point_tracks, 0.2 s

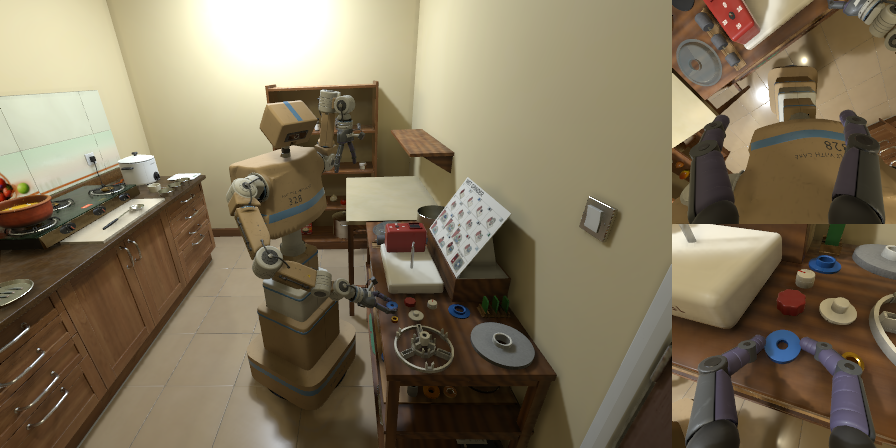R 213 312 1212, 86 33 38, 23 41 -88, 39, tips 0 -29 146, 0 26 146. L 42 -246 1308, 3 90 43, -52 38 -76, 126, tips 0 75 146, 0 -74 147. Base. Camera 822, -4 -90 -43
0: (364.5, 296.3, 1.166)
1: (387.4, 299.0, 1.238)
2: (393.3, 308.8, 1.186)
3: (0.000, -0.029, 0.146)
4: (0.000, 0.026, 0.146)
10: (344.4, 134.4, 1.256)
11: (335.9, 168.3, 1.252)
12: (353.4, 159.8, 1.364)
13: (0.000, 0.075, 0.146)
14: (0.000, -0.074, 0.147)
base: (0.000, 0.000, 0.000)

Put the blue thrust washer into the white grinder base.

0: (364.3, 295.5, 1.163)
1: (388.0, 299.6, 1.228)
2: (392.4, 306.8, 1.189)
3: (0.000, -0.021, 0.144)
4: (0.000, 0.017, 0.144)
10: (344.4, 134.4, 1.256)
11: (335.9, 168.3, 1.252)
12: (353.4, 159.8, 1.363)
